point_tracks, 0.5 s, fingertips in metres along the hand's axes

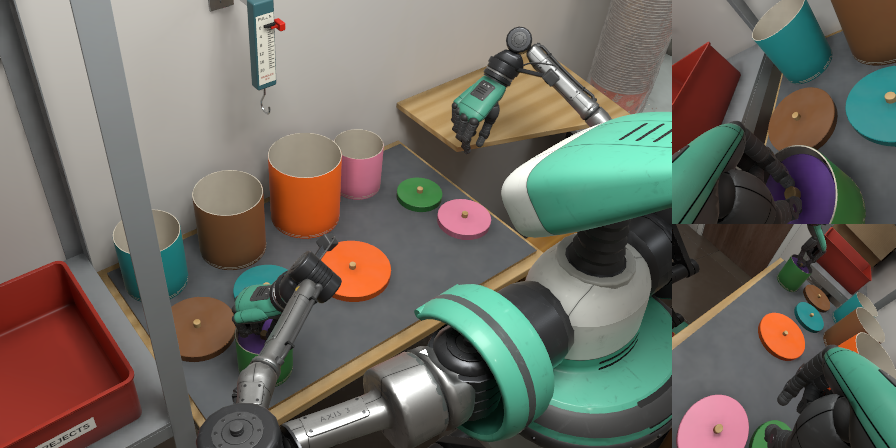R 284 -163 1501, -2 73 68, -77 43 -47, 11, tips 15 29 124, 15 65 125, 6 43 74, -10 40 66, -21 39 59. L -127 184 1260, -2 73 69, 93 26 -25, 2, tips 15 -33 125, 16 -56 126, 6 -45 63, -10 -43 56, -22 -42 51. Base. Camera 1111, 3 -73 -68
0: (482.0, 94.2, 1.419)
1: (478.1, 141.1, 1.508)
2: (467.9, 146.7, 1.494)
3 thumb: (0.015, 0.029, 0.124)
4 index: (0.015, 0.065, 0.125)
5 middle: (0.006, 0.043, 0.074)
6 ring: (-0.010, 0.040, 0.066)
7 little: (-0.021, 0.039, 0.059)
10: (257.7, 283.2, 1.178)
11: (267.4, 331.6, 1.257)
12: (255.6, 327.8, 1.263)
13 thumb: (0.015, -0.033, 0.125)
14 index: (0.016, -0.056, 0.126)
15 middle: (0.006, -0.045, 0.063)
16 ring: (-0.010, -0.043, 0.056)
17 little: (-0.022, -0.042, 0.051)
base: (0.000, 0.000, 0.000)

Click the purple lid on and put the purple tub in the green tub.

0: (482.1, 94.2, 1.419)
1: (478.2, 141.1, 1.509)
2: (468.0, 146.7, 1.494)
4 index: (0.015, 0.066, 0.125)
10: (258.0, 284.8, 1.179)
11: (270.1, 333.9, 1.258)
12: (253.4, 328.5, 1.266)
13 thumb: (0.015, -0.026, 0.125)
14 index: (0.015, -0.065, 0.125)
15 middle: (0.006, -0.045, 0.065)
16 ring: (-0.010, -0.042, 0.057)
17 little: (-0.022, -0.041, 0.052)
